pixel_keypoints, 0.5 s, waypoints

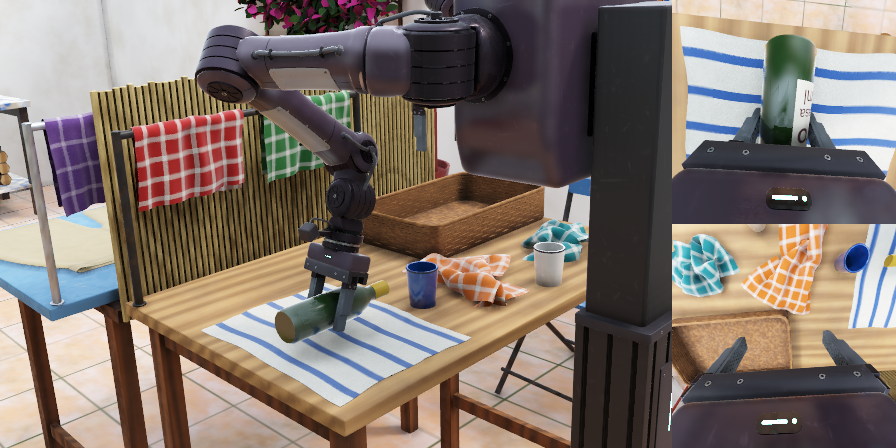R 216 -173 1577, 5 95 29, -74 24 -63, 110. L -18 161 1306, -20 98 6, -67 -19 72, 60. Camera 583, -5 -95 -29

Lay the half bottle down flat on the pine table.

R602286500623366500582382500 L505549504478643501504660506
